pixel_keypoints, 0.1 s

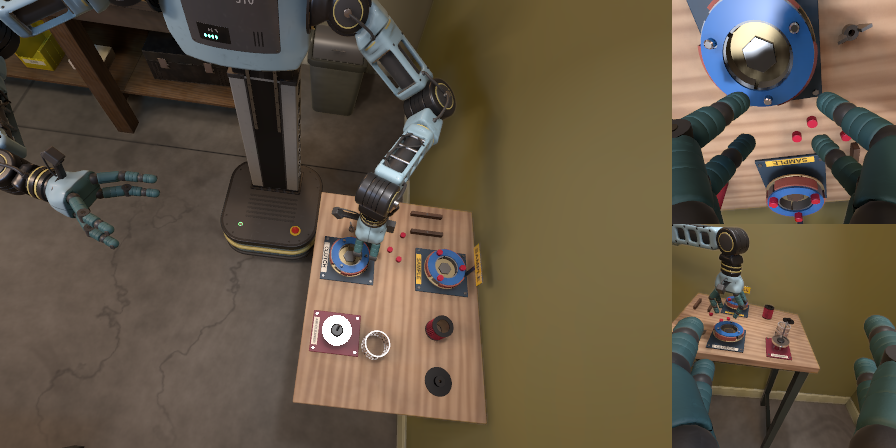R -364 -27 645, 96 29 3, -19 70 -69, 112, tips 19 -66 131, 19 66 131, -19 66 131, -19 -66 131. L 81 46 888, 1 46 89, 28 -85 44, 47, tips 19 31 131, 19 -32 131, -19 -31 131, -19 31 131. Base. Camera 906, 9 -43 -90

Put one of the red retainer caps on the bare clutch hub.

R230447500 L543486512544511503540535514t500488500i500512500m500512500r500489500 B500500500
